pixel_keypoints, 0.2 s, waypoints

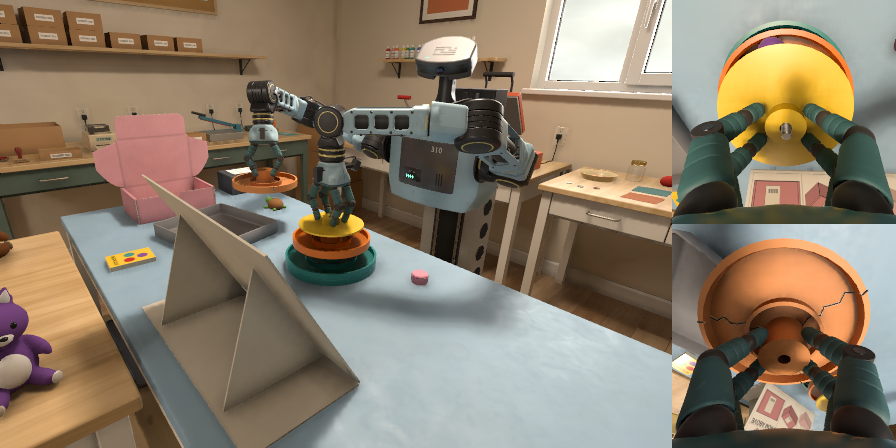R -208 -153 1113, 0 98 18, 99 -2 12, 31, tips 18 -23 130, 19 25 131, -19 24 131, -19 -25 131. L -12 -20 905, -2 93 37, 68 28 -68, 38, tips 18 27 131, 19 -27 131, -19 -27 131, -19 28 131. Base. Camera 438, 2 -93 -37

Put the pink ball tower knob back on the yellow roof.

R427358500423421501435421499t500514496i501476491m501476491r501525490 L497384479502464487491458474t500491498i500514496m500513497r500487497 B500500500
